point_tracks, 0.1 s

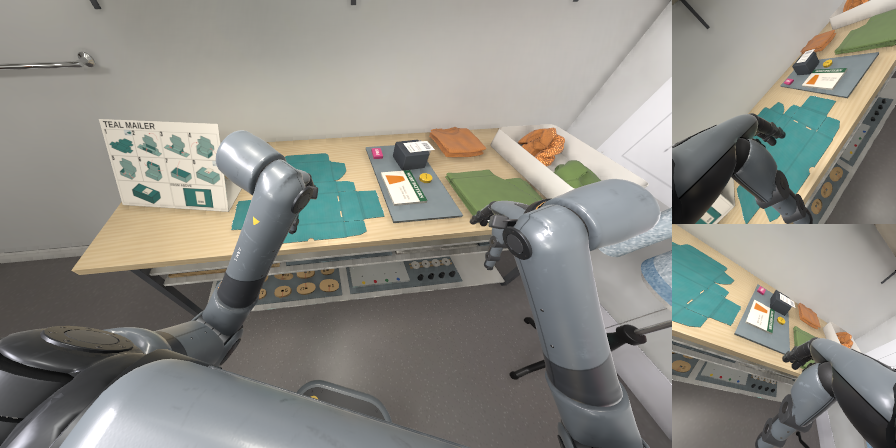R 323 36 487, 0 65 76, 24 -74 63, 96, tips 17 -13 122, 29 106 123, 6 107 125, -18 107 121. L -81 -35 532, 0 65 76, -24 73 -64, 96, tips 17 13 122, 29 -106 123, 6 -107 125, -18 -107 121. Base. Camera 1408, 0 -65 -76
0: (517.8, 198.8, 0.396)
1: (489.0, 261.9, 0.450)
2: (479.1, 220.0, 0.524)
3: (0.017, -0.013, 0.122)
4: (0.029, 0.106, 0.123)
5: (0.006, 0.107, 0.125)
6: (-0.018, 0.107, 0.121)
10: (293.8, 165.7, 0.442)
11: (292.0, 226.6, 0.496)
12: (308.4, 192.6, 0.569)
13: (0.017, 0.013, 0.122)
14: (0.029, -0.106, 0.123)
15: (0.006, -0.107, 0.125)
16: (-0.018, -0.107, 0.121)
base: (0.000, 0.000, 0.000)

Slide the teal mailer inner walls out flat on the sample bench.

0: (517.4, 198.7, 0.396)
1: (488.7, 261.9, 0.450)
2: (478.9, 219.9, 0.523)
10: (293.2, 165.7, 0.441)
11: (291.5, 226.7, 0.495)
12: (308.0, 192.6, 0.569)
base: (0.014, 0.001, 0.113)
